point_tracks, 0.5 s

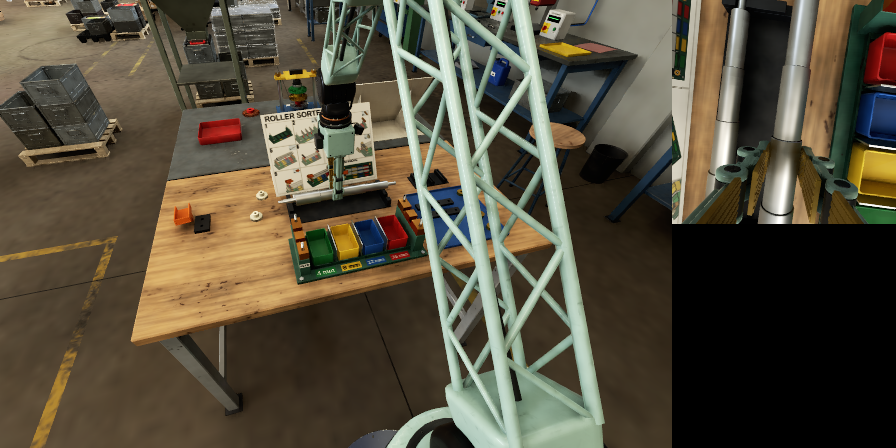R -1 -117 991, 0 70 71, 26 69 -68, 34. Base. Head -15 45. Camera 738, 0 -71 -71
0: (334.7, 157.6, 0.905)
1: (332.7, 183.5, 1.009)
2: (336.9, 193.3, 0.972)
base: (0.000, 0.000, 0.000)
head: (-0.260, 0.785)

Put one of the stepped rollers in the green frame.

0: (342.8, 148.5, 0.792)
1: (340.1, 179.7, 0.892)
2: (344.3, 188.8, 0.861)
head: (-0.262, 0.785)
